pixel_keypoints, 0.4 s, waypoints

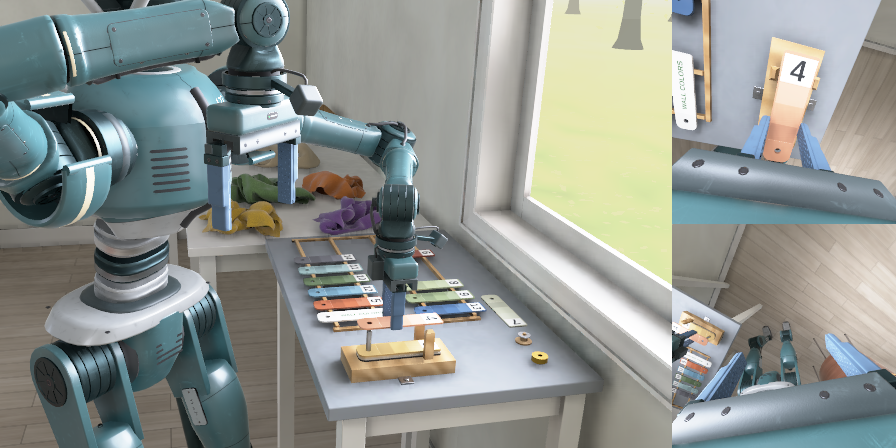R -92 -22 835, -2 94 33, -53 27 -81, 110. L 99 162 1270, -2 95 32, 21 32 -92, 39. Base. Camera 668, 3 -94 -33

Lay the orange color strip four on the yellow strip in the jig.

L558553505559658507550639502 B500500500
